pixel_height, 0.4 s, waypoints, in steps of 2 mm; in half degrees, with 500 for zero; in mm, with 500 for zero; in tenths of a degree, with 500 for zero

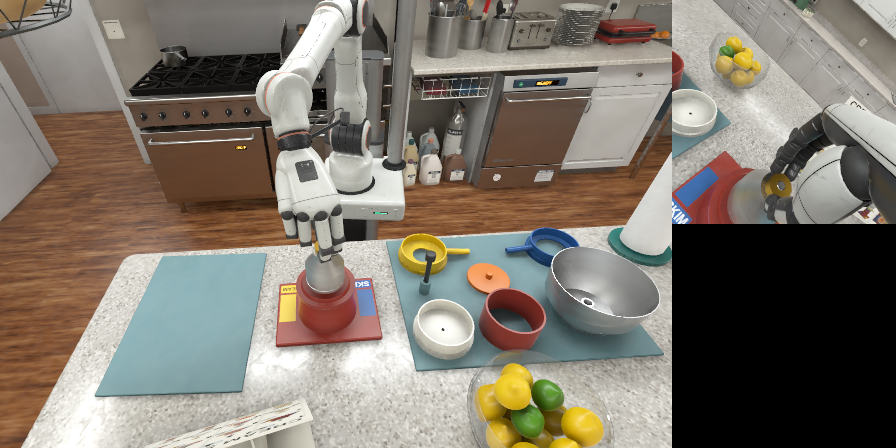R -39 505 547, 1 100 -1, 31 -1 -95, 27, tips 21 41 176, 33 88 177, 9 91 178, -14 58 91, -30 55 82. Base. Camera 1653, -2 64 77, 100 3 0

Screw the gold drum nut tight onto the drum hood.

R323242574500542501485t501513497i499497499m500493498r500500494l501501495 B500500500
